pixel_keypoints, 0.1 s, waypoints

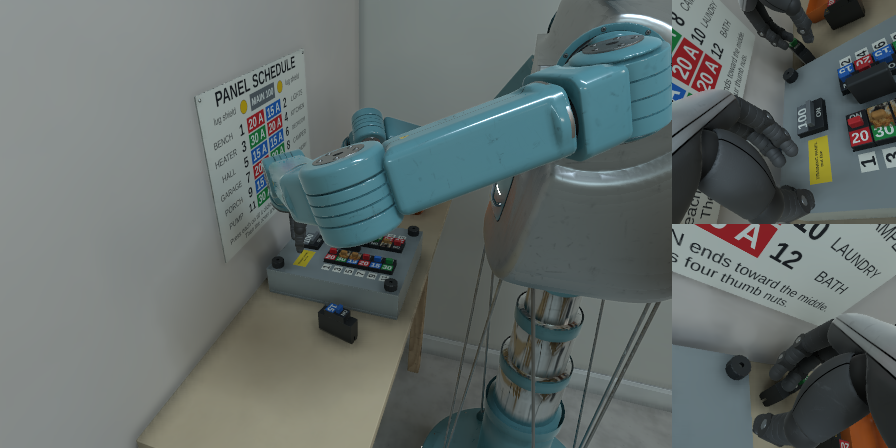R -2 -66 1107, 2 86 52, -57 -42 71, 34, tips 15 22 125, 24 71 125, 7 71 125. L -75 32 929, 1 86 51, 12 50 -85, 33, tips 15 -23 124, 23 -71 125, 6 -71 125. Base. Camera 631, -3 -86 -51

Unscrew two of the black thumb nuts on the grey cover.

R480401520484473521477461518t500500500i500500500m500501500 L439461530439546534444527527t500501500i500500500m500500500 B500500500
